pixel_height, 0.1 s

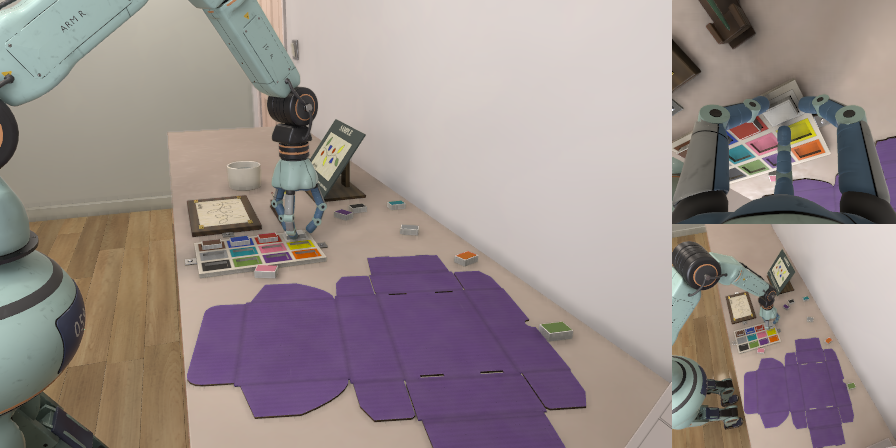R -83 390 1017, 0 100 0, 76 0 -65, 39, tips 0 -28 146, 23 14 146, -24 14 146. Base. Camera 418, 0 35 94, 100 0 0

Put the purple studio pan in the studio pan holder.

R299216048500505500509t500496500i504503500m496503500
